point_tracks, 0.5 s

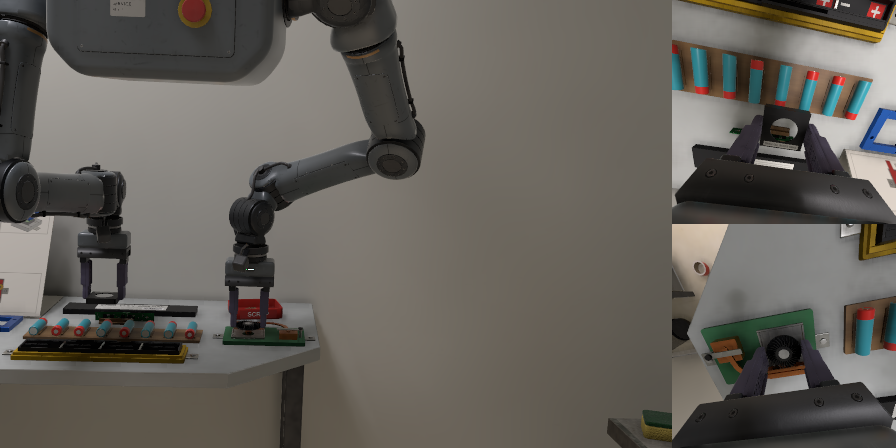R -174 191 1594, -5 99 14, -100 -4 -8, 47. L -463 136 1606, -5 99 14, -100 -4 -7, 57. Base. Camera 460, 5 -99 -14
0: (249.4, 259.7, 1.577)
1: (264.5, 319.5, 1.597)
2: (230.4, 318.6, 1.591)
10: (103.7, 232.0, 1.589)
11: (83.6, 290.7, 1.603)
12: (122.9, 291.9, 1.608)
base: (0.000, 0.000, 0.000)

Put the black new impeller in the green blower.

0: (249.6, 264.9, 1.579)
1: (263.5, 324.5, 1.599)
2: (231.6, 323.7, 1.594)
10: (103.7, 231.9, 1.589)
11: (86.0, 290.7, 1.603)
12: (120.4, 291.8, 1.608)
